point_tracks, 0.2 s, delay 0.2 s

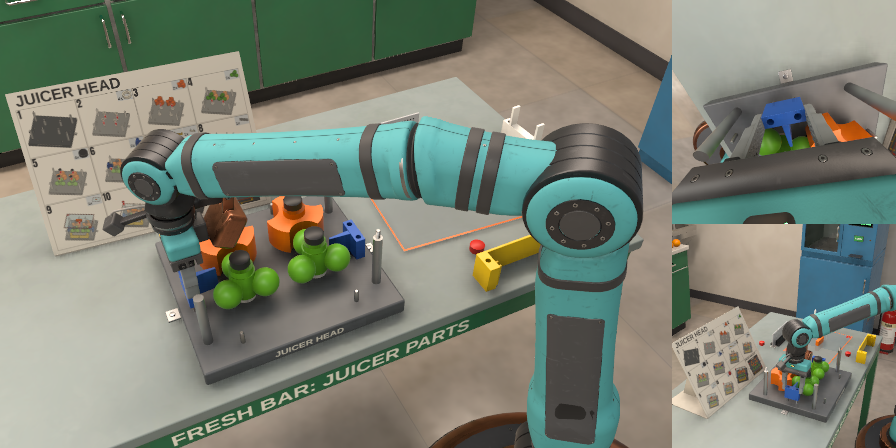R -241 85 1070, 1 73 68, -42 -62 67, 55. Base. Camera 884, -1 -73 -68
0: (172.4, 221.1, 0.988)
1: (192.2, 291.5, 1.045)
2: (179.5, 260.2, 1.095)
base: (0.000, 0.000, 0.000)

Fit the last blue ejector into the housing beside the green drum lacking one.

0: (173.8, 226.6, 0.996)
1: (192.1, 293.0, 1.058)
2: (182.0, 267.9, 1.098)
